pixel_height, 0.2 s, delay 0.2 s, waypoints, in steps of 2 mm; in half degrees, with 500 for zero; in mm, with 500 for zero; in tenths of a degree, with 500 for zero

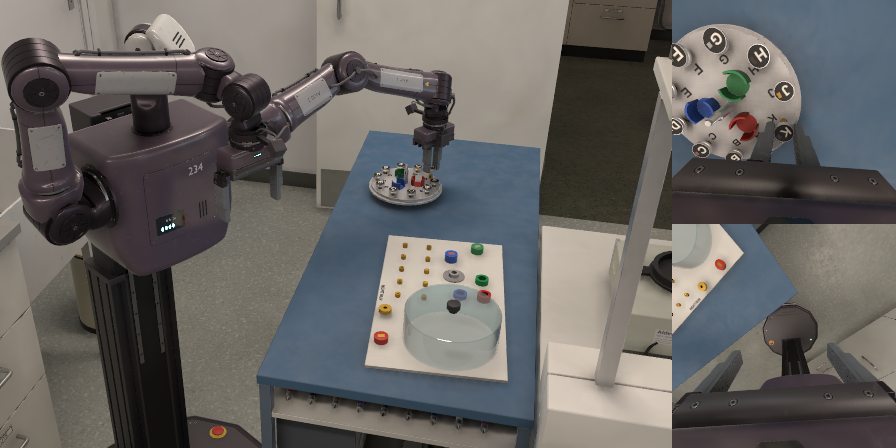R -147 735 1308, 0 100 0, -71 0 -71, 110. L 275 1007 2010, 0 100 0, 79 0 61, 24. Base. Camera 1952, 1 51 86, 100 -1 0

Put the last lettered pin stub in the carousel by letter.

R250202608500500500500 L431166473500500500477 B500500500
